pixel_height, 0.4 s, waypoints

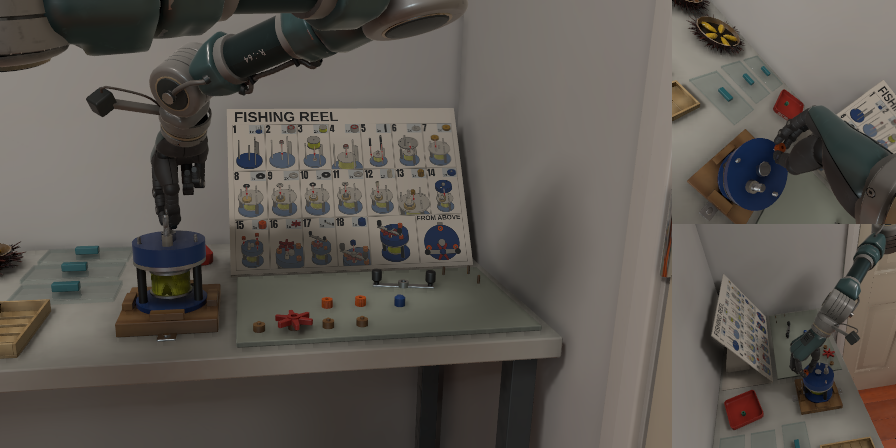R -234 225 886, 0 100 0, -39 0 92, 7, tips 15 35 124, 24 57 126, 6 58 125, -10 42 57, -21 41 52. Base. Camera 361, 0 26 97, 100 -1 0

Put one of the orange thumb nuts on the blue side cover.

R170217134500500500493t500506498i499496499m500497499r500500500l500500500 B500500500
